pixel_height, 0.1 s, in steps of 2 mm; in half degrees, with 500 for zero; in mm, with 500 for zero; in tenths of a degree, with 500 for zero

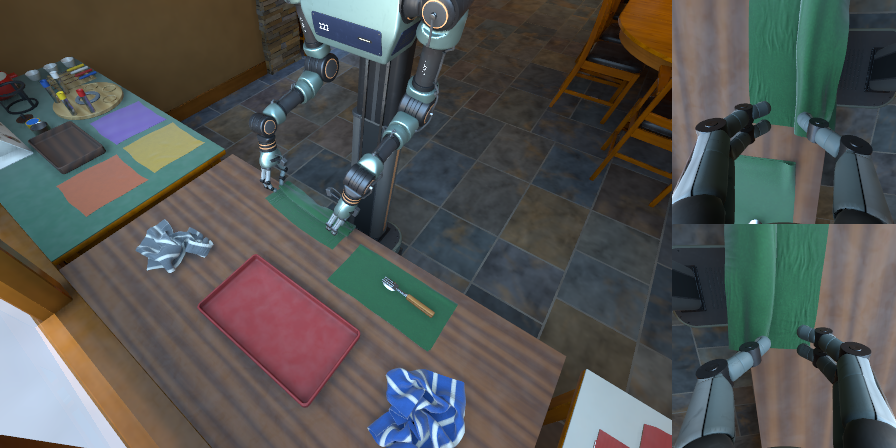R -223 889 891, 8 97 -21, -61 -12 -78, 29, tips 0 -24 146, 12 22 147, -12 22 147. L 5 889 694, -26 97 5, 62 12 78, 29, tips 0 24 146, 12 -22 146, -12 -22 147. Base. Camera 1724, 0 78 62, 100 0 0

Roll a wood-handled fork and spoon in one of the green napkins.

R272190411512500494500t500501500i500499500m500500500 L331233411509500490501t500500500i500500500m500500500
